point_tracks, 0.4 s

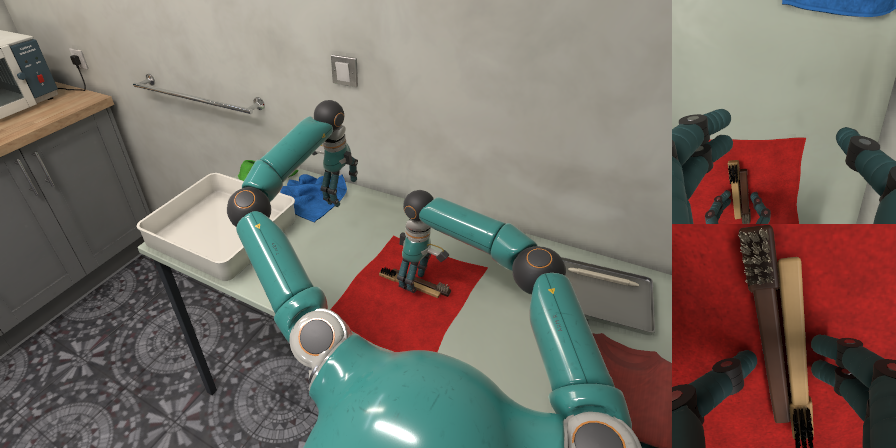R 206 142 1229, 6 79 61, -59 52 -61, 44, tips 0 -31 146, 12 30 146, -12 30 146. L 20 -95 1283, 16 68 71, 54 -66 51, 85, tips 0 52 146, 12 -50 147, -12 -50 147. Base. Camera 899, -6 -79 -61
0: (416.2, 242.6, 1.155)
1: (420.3, 270.7, 1.248)
2: (408.2, 285.3, 1.209)
3: (0.000, -0.031, 0.146)
4: (0.012, 0.030, 0.146)
5: (-0.012, 0.030, 0.146)
10: (335.6, 152.9, 1.198)
11: (352.7, 175.9, 1.310)
12: (331.9, 200.1, 1.256)
13: (0.000, 0.052, 0.146)
14: (0.012, -0.050, 0.147)
15: (-0.012, -0.050, 0.147)
base: (0.000, 0.000, 0.000)

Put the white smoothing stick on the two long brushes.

0: (419.7, 235.0, 1.134)
1: (423.6, 264.1, 1.227)
2: (411.4, 278.7, 1.188)
5: (-0.012, 0.031, 0.146)
14: (0.012, -0.051, 0.147)
15: (-0.012, -0.051, 0.147)
